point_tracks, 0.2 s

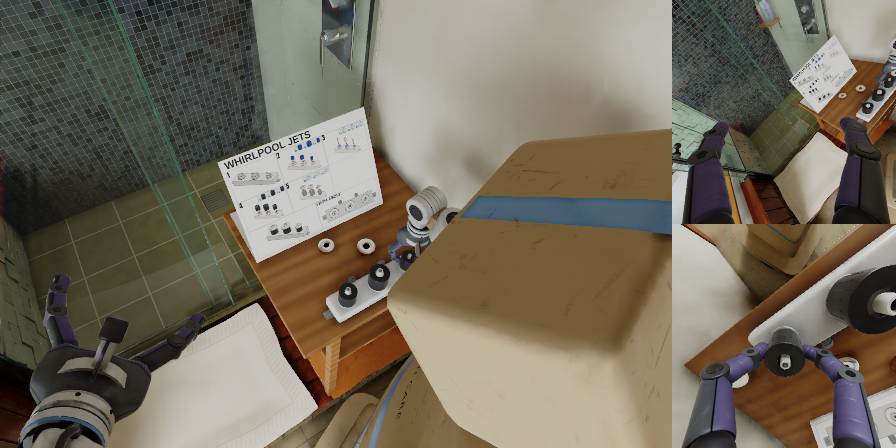R 192 94 1119, -2 57 82, -99 -11 4, 34, tips 0 -25 146, 0 26 146. L -231 91 479, -13 -44 89, 89 35 30, 126, tips 0 75 146, 0 -74 147. Base. Camera 1036, 3 -57 -82
0: (416.1, 233.5, 1.020)
1: (418.2, 259.9, 1.117)
2: (397.6, 257.6, 1.120)
3: (0.000, -0.025, 0.146)
4: (0.000, 0.026, 0.146)
10: (89.2, 387.1, 0.372)
11: (194.2, 321.9, 0.501)
12: (59.9, 283.9, 0.457)
13: (0.000, 0.075, 0.146)
14: (0.000, -0.074, 0.147)
base: (0.000, 0.000, 0.000)

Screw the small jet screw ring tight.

0: (416.1, 233.2, 1.020)
1: (414.3, 262.2, 1.112)
2: (401.3, 254.7, 1.124)
3: (0.000, -0.003, 0.138)
4: (0.000, -0.005, 0.133)
10: (89.3, 387.0, 0.373)
11: (194.2, 321.8, 0.501)
12: (59.9, 283.7, 0.457)
